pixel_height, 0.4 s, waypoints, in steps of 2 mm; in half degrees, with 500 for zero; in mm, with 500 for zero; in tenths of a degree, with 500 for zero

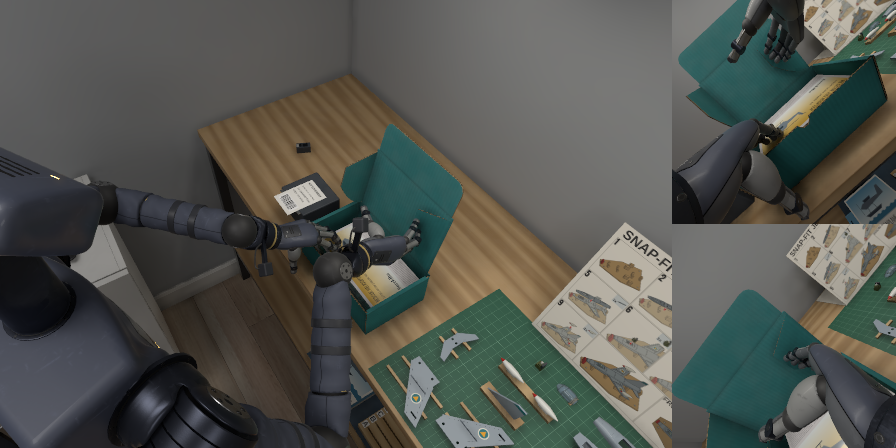R 110 809 697, 9 22 97, 95 27 -15, 96, tips 15 -12 123, 21 104 125, 4 106 125, -13 107 121, -28 105 102. L -55 958 700, 27 96 10, -89 29 -34, 96, tips 15 13 123, 21 -105 124, 4 -108 125, -13 -107 122, -28 -103 103. Base. Camera 1837, -1 76 64, 100 1 0

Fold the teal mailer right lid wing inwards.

R378229516500500500500t500500501i500499499m500500500r500500500l500499500 L314260436497500503493t500500500i500499500m500512502r500500500l499498499 B500500499
